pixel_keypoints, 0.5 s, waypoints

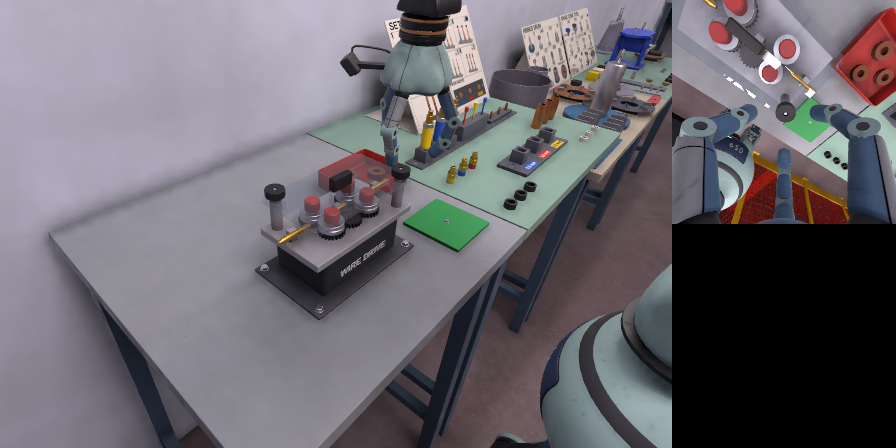R 105 -116 623, -3 80 59, 56 -48 67, 67, tips 0 -42 147, 36 21 147, -35 21 147. Base. Camera 467, 3 -81 -59

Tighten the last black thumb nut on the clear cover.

R626180361607349358609313395t500499500i501501500m499501500 B500500500
